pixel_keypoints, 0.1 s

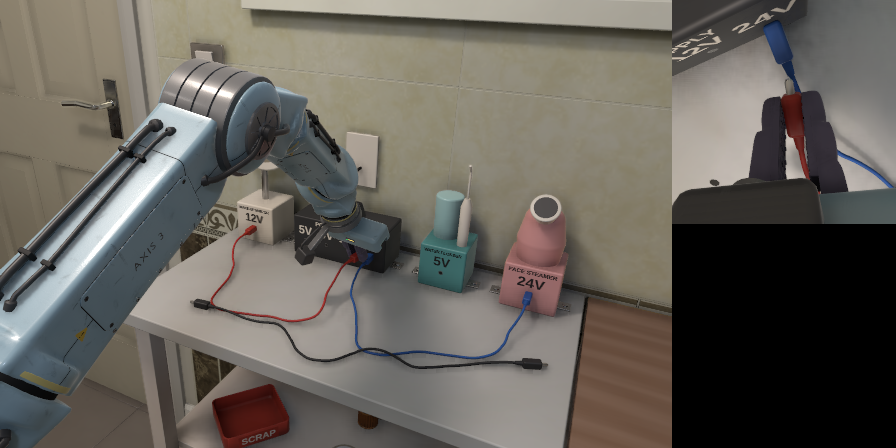R 33 50 984, 25 66 71, 80 27 -53, 12. Base. Camera 522, 2 -91 -42

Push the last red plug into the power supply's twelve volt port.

R498473509509536506518540513 B500500500
